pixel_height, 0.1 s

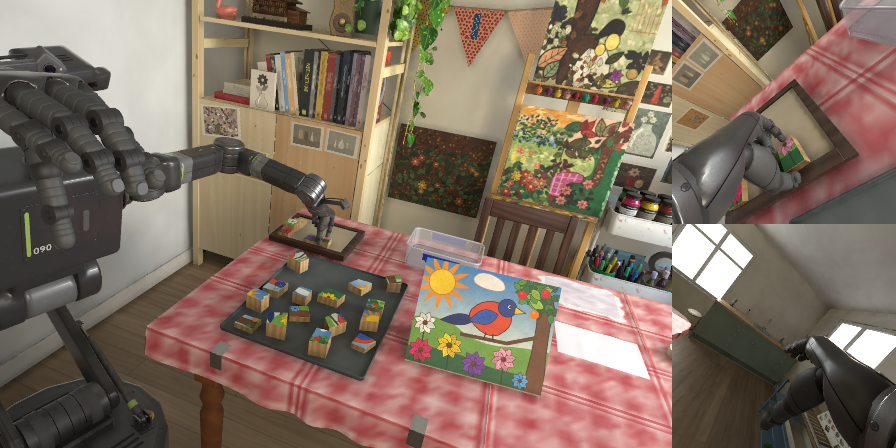R -159 152 320, 56 77 -31, 70 -63 -32, 96, tips 15 -12 123, 21 106 124, 4 106 125, -13 107 122, -28 104 102. L 41 658 1345, 1 100 0, -38 1 -92, 34, tips 15 -13 125, 15 -80 125, 7 -44 73, -10 -40 64, -22 -40 58. Base. Camera 702, 5 41 91, 99 -12 0

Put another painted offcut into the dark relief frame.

R098206551500500500500t500500500i500500500m500500500r500500500l500500500 L322231067500504500501t500501500i500500500m499500501r500500501l500500501 B500500500
